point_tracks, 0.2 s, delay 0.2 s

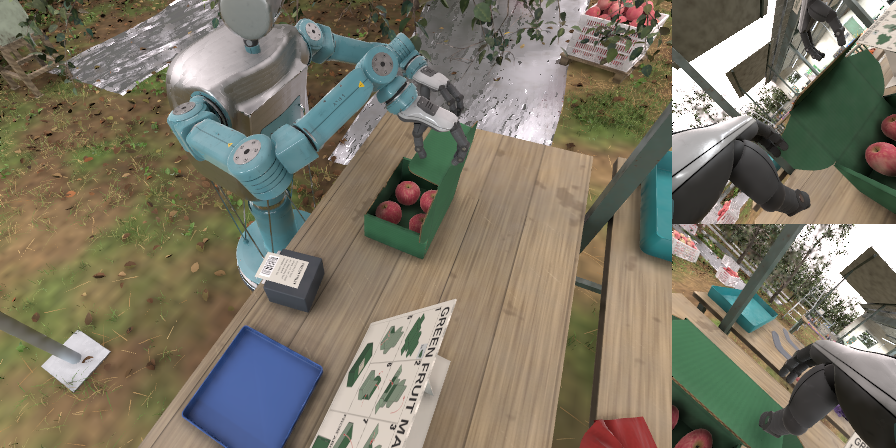R 220 -147 745, 26 68 69, 85 18 -49, 56, tips 16 11 124, 21 82 125, 4 82 125. L 299 -305 979, 40 82 41, -53 -17 83, 64, tips 15 -7 124, 22 -86 125, 4 -87 125. Base. Camera 810, -6 -62 -78
0: (435.1, 102.2, 0.662)
1: (421.1, 152.3, 0.764)
2: (456.8, 155.3, 0.726)
3: (0.016, 0.011, 0.124)
4: (0.021, 0.082, 0.125)
5: (0.004, 0.082, 0.125)
10: (430.0, 70.9, 0.929)
11: (430.8, 115.2, 1.014)
12: (454.5, 112.3, 0.943)
13: (0.015, -0.007, 0.124)
14: (0.022, -0.086, 0.125)
15: (0.004, -0.087, 0.125)
base: (0.000, 0.000, 0.000)

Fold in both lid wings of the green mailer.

0: (405.1, 146.8, 0.642)
1: (407.3, 196.1, 0.735)
2: (446.4, 192.5, 0.684)
3: (0.015, 0.008, 0.124)
4: (0.021, 0.085, 0.125)
5: (0.004, 0.086, 0.125)
10: (457.3, 76.8, 0.914)
11: (461.8, 121.8, 0.991)
12: (492.2, 111.7, 0.913)
13: (0.015, -0.003, 0.124)
14: (0.021, -0.091, 0.125)
15: (0.004, -0.091, 0.125)
